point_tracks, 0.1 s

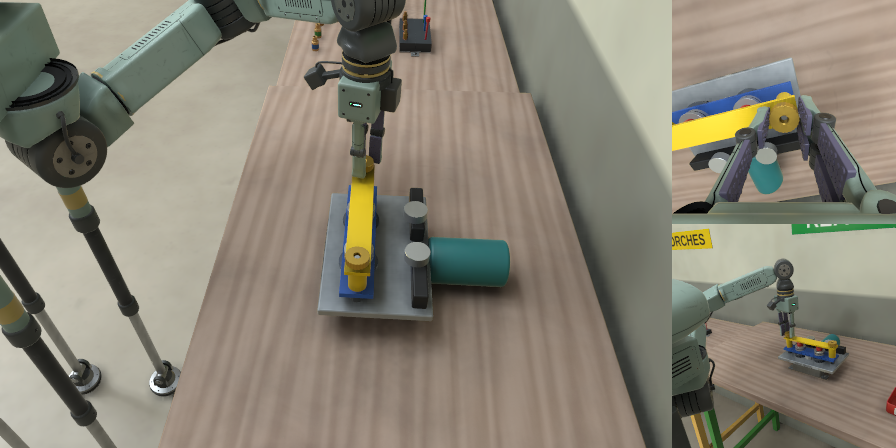R 41 -99 828, 1 71 71, 33 -67 66, 30. Base. Camera 670, -1 -71 -71
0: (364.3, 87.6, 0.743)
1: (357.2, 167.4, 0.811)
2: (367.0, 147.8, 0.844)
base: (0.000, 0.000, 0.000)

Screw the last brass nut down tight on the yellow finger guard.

0: (364.1, 87.7, 0.742)
1: (357.4, 167.0, 0.811)
2: (367.0, 148.1, 0.843)
